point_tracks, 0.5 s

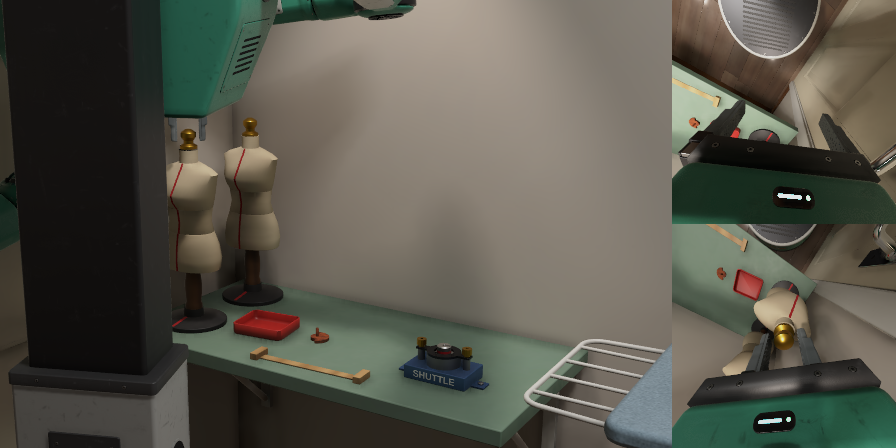R -266 -162 1819, 0 97 24, -99 4 -16, 39. L -342 51 1633, -1 97 25, -99 -5 16, 110. Base. Camera 659, 1 -97 -25
0: (184.7, 65.7, 1.790)
1: (203.6, 132.5, 1.824)
2: (170.7, 133.3, 1.815)
10: (119.6, 181.8, 1.603)
11: (85.0, 252.4, 1.643)
12: (161.6, 256.7, 1.622)
base: (0.000, 0.000, 0.000)

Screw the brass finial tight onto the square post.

0: (185.0, 66.0, 1.790)
1: (194.8, 130.9, 1.846)
2: (179.8, 135.7, 1.792)
10: (119.6, 181.8, 1.603)
11: (85.0, 252.5, 1.644)
12: (161.6, 256.8, 1.622)
